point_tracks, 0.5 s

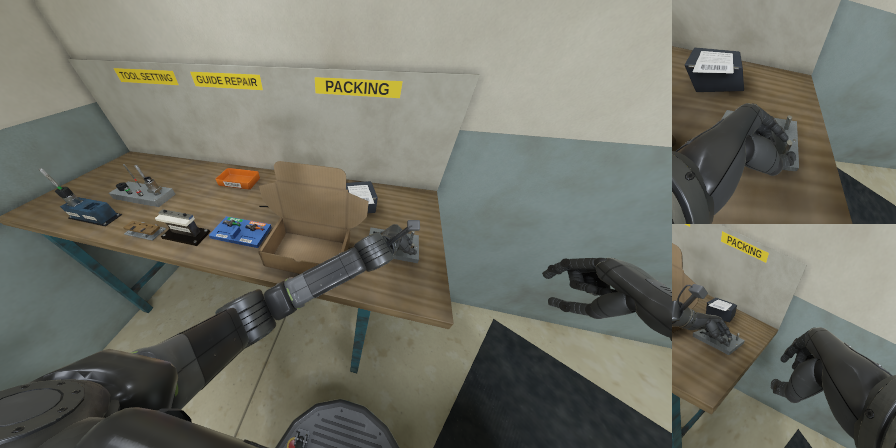R 389 113 398, -24 33 91, 14 -92 37, 19, tips 15 23 125, 15 70 126, 6 44 74, -10 40 66, -21 39 60. L 226 68 675, 73 44 52, 10 68 -72, 9, tips 15 -29 125, 15 -64 125, 6 -44 74, -10 -40 66, -21 -39 60. Base. Head 14 42. Camera 561, -1 -73 -69
0: (658.6, 279.9, 0.289)
1: (556.1, 297.9, 0.391)
2: (551.3, 275.7, 0.406)
3: (0.015, 0.023, 0.125)
4: (0.015, 0.070, 0.126)
5: (0.006, 0.044, 0.074)
6: (-0.010, 0.040, 0.066)
7: (-0.021, 0.039, 0.060)
10: (385.5, 228.7, 0.613)
11: (411.7, 249.3, 0.665)
12: (408.4, 241.9, 0.686)
13: (0.015, -0.029, 0.125)
14: (0.015, -0.064, 0.125)
15: (0.006, -0.044, 0.074)
16: (-0.010, -0.040, 0.066)
17: (-0.021, -0.039, 0.060)
base: (0.000, 0.000, 0.000)
head: (0.243, 0.735)

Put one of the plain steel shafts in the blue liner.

0: (658.3, 279.7, 0.289)
1: (556.0, 297.9, 0.391)
2: (551.2, 275.6, 0.406)
4: (0.015, 0.071, 0.126)
5: (0.006, 0.044, 0.075)
6: (-0.010, 0.040, 0.065)
7: (-0.021, 0.040, 0.060)
10: (385.4, 228.7, 0.613)
11: (411.1, 248.1, 0.668)
12: (408.8, 243.1, 0.682)
13: (0.015, -0.037, 0.125)
14: (0.016, -0.058, 0.125)
